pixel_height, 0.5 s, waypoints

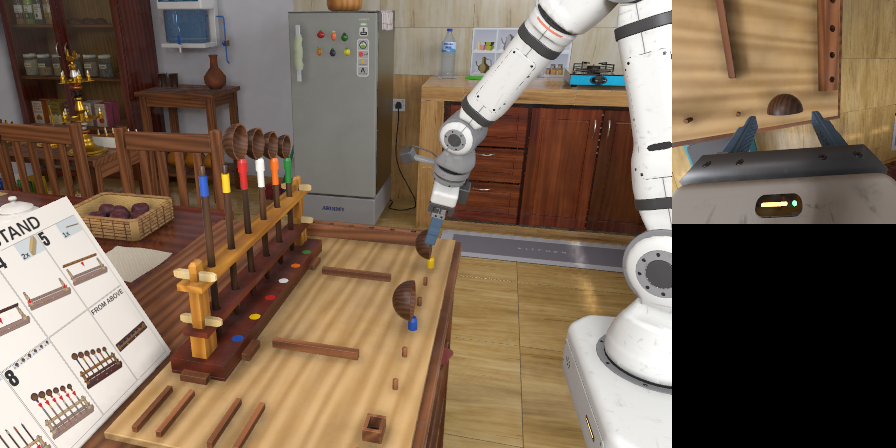R 195 426 1082, -13 93 34, 25 -30 92, 78. Base. Camera 542, 0 36 93, 100 1 0

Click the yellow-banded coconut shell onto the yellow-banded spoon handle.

R428242068498502491500 B500500500
